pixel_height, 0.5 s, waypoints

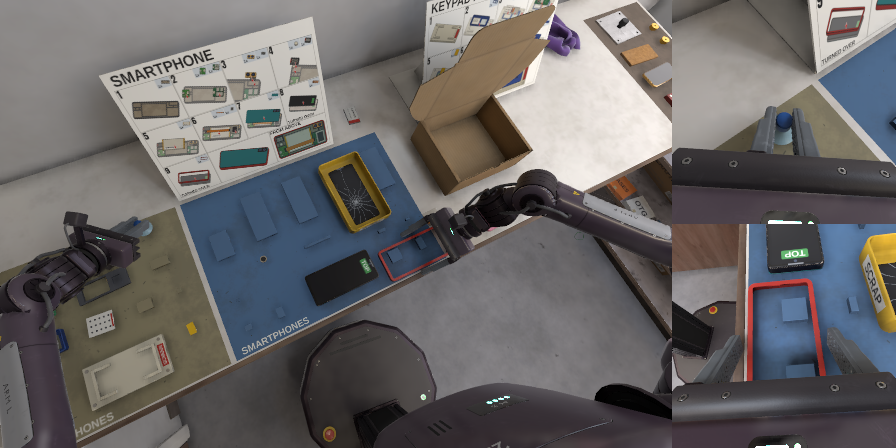R 260 744 177, -64 71 -31, -43 0 90, 92. L -386 723 223, 19 68 71, 97 0 -25, 16. Base. Camera 764, 8 95 31, 100 -9 0

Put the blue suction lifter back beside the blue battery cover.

R415251020500500500500 L140225030500499500484 B500500500
